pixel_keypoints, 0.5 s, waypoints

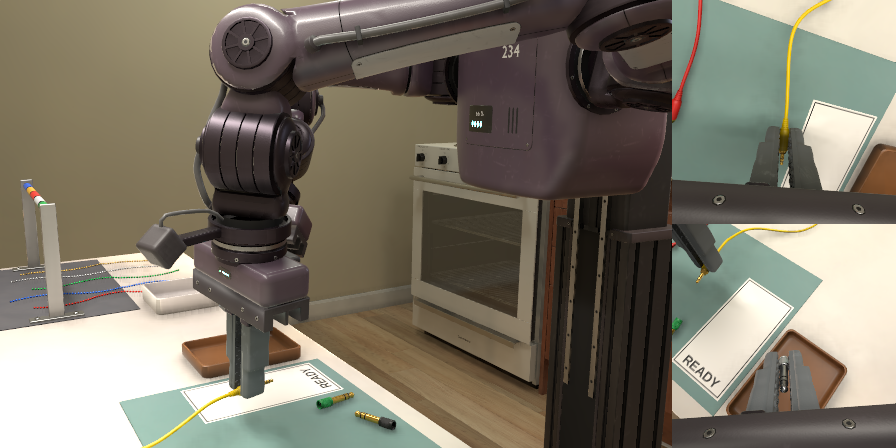R -113 88 745, -24 88 -42, -94 -11 31, 8. L -81 139 594, -6 96 28, -66 -25 71, 8. Camera 298, 0 -98 -19

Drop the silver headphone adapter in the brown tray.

R427530510408673520393670518 L416578518409765493417778497
